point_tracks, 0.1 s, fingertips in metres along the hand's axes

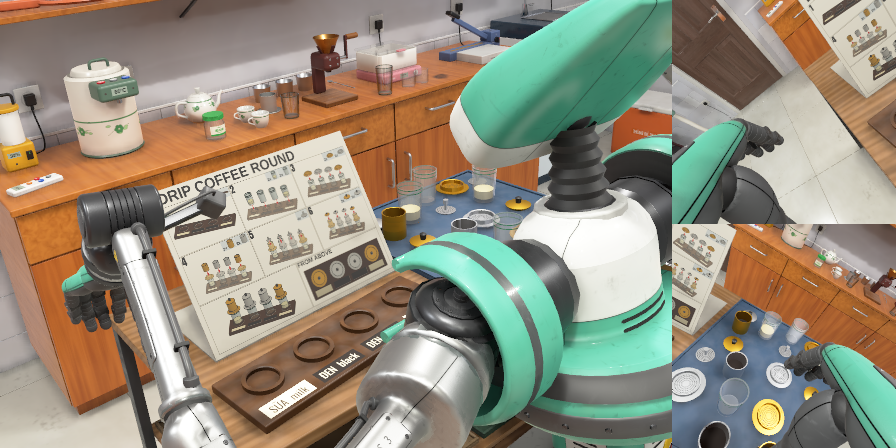R 410 -157 1248, -10 94 34, -63 -32 71, 96, tips 15 -12 123, 21 106 124, 4 106 125, -13 107 122, -28 104 102. L -237 131 789, 7 90 44, 62 30 -72, 96, tips 15 12 123, 21 -106 124, 4 -106 125, -13 -107 122, -28 -104 102. Base. Camera 685, -7 -90 -43
0: (571.8, 72.2, 1.207)
1: (585.4, 145.7, 1.207)
2: (531.3, 130.9, 1.289)
3 thumb: (0.015, -0.012, 0.123)
4 index: (0.021, 0.106, 0.124)
5 middle: (0.004, 0.106, 0.125)
6 ring: (-0.013, 0.107, 0.122)
7 little: (-0.028, 0.104, 0.102)
10: (109.6, 244.2, 0.736)
11: (153.3, 357.4, 0.747)
12: (112.6, 315.3, 0.830)
13 thumb: (0.015, 0.012, 0.123)
14 index: (0.021, -0.106, 0.124)
15 middle: (0.004, -0.106, 0.125)
16 ring: (-0.013, -0.107, 0.122)
17 little: (-0.028, -0.104, 0.102)
base: (0.000, 0.000, 0.000)

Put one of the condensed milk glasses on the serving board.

0: (563.7, 75.5, 1.228)
1: (574.2, 148.1, 1.224)
2: (521.6, 132.7, 1.306)
10: (109.6, 244.2, 0.736)
11: (153.2, 357.4, 0.747)
12: (112.5, 315.3, 0.830)
